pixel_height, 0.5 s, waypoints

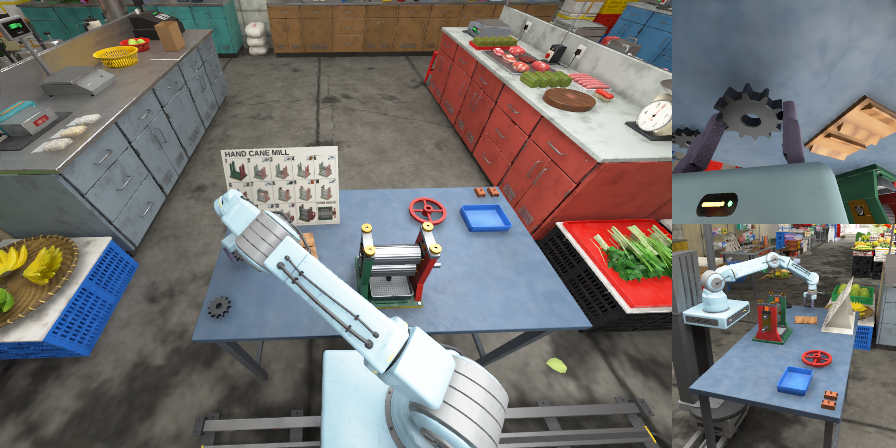R -304 726 528, 0 100 1, 61 -1 80, 69. Base. Head 0 49. Camera 779, 0 76 65, 100 0 0

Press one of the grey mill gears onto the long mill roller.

R250240088499499507490 B500500500
